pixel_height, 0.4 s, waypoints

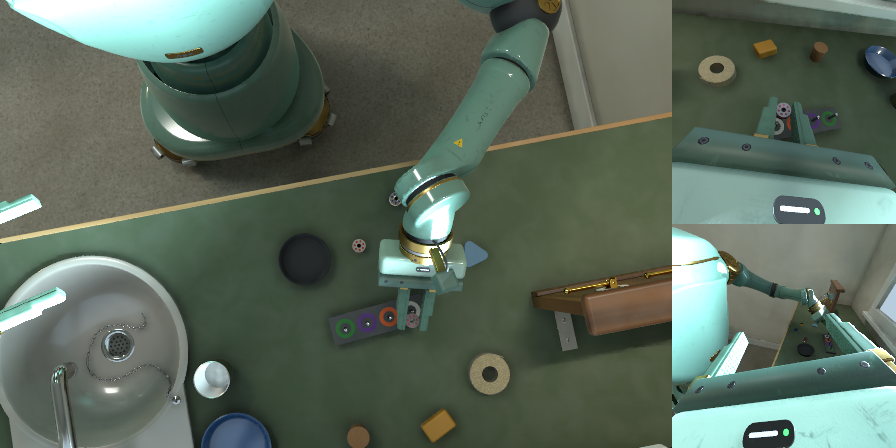R -327 681 27, 91 7 40, 40 -30 -86, 110. L 111 884 -64, -5 60 -80, -100 1 7, 20. Camera 951, 0 100 8, 100 0 0

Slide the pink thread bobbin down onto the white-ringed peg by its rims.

R037249269500500500500 L414309060501503500495
